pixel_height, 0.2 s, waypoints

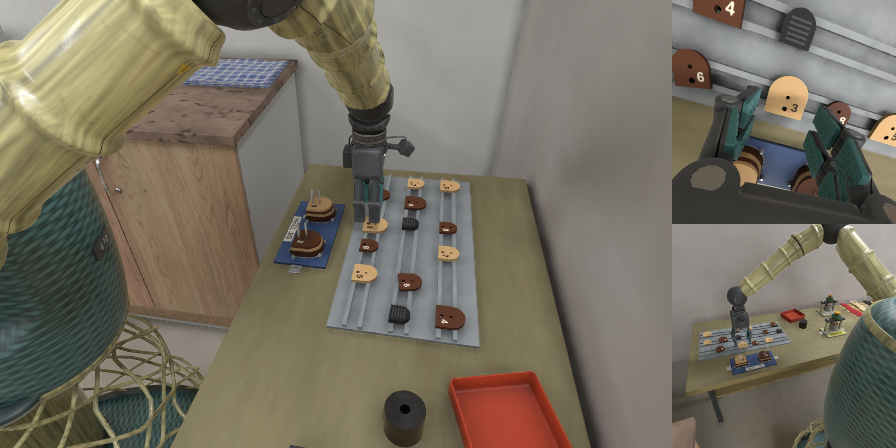R 48 530 749, 0 100 0, -18 0 -98, 59. Base. Camera 591, -2 61 79, 100 4 0

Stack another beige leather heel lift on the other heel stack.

R369205058500500499500 B500500500
